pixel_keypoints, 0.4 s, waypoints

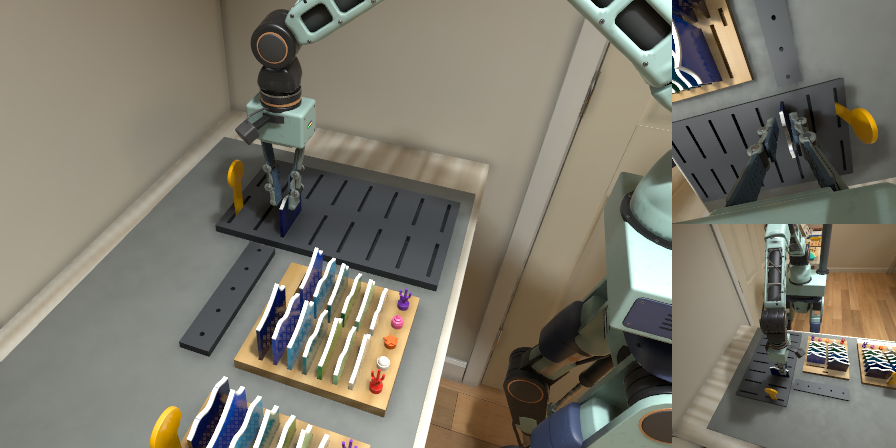R -91 -52 943, -3 76 65, -95 -24 23, 22. Base. Camera 688, 4 -76 -65

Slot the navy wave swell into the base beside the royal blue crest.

R447367500454457502443453497 B500500500
